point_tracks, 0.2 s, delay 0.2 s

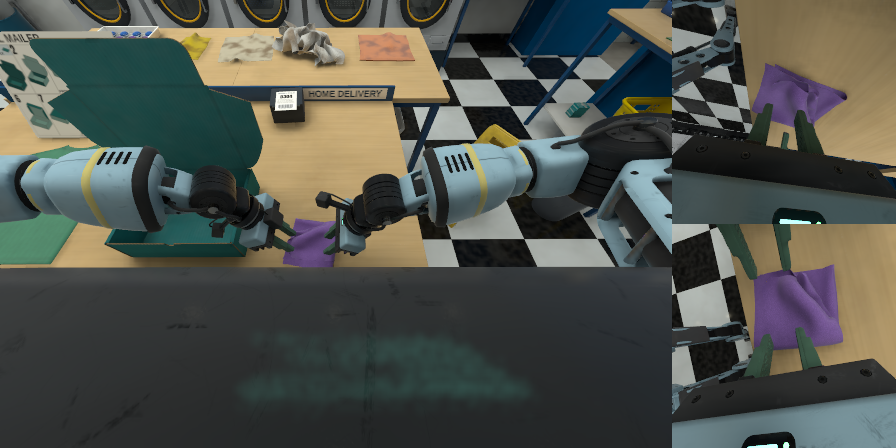R -16 47 555, -48 43 77, 2 -87 50, 33. L -114 39 547, 46 45 76, 2 -87 50, 32. Base. Head 0 60. Camera 560, 0 -50 -87
0: (354.9, 221.1, 0.463)
1: (328.0, 252.0, 0.542)
2: (328.8, 232.7, 0.568)
10: (251.6, 215.5, 0.455)
11: (289.7, 229.8, 0.560)
12: (287.0, 248.8, 0.534)
base: (0.000, 0.000, 0.000)
head: (-0.001, 1.049)

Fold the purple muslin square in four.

0: (354.8, 222.3, 0.466)
1: (328.0, 252.9, 0.545)
2: (328.8, 233.6, 0.571)
10: (257.5, 218.8, 0.469)
11: (293.6, 232.1, 0.574)
12: (291.1, 250.7, 0.548)
